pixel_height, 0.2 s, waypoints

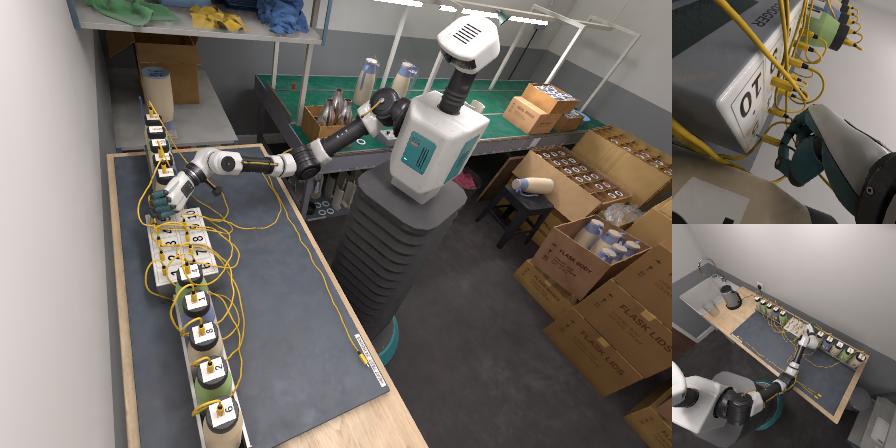R -376 726 700, -87 39 -29, 31 -2 -95, 0, tips 18 37 106, 19 52 108, 7 46 62, -10 43 56, -22 42 51. Base. Camera 870, 15 68 71, 98 -21 0

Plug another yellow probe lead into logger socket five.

R148210140500500500501t502513493i503487491m500500500r500501500l500500500 B500500500
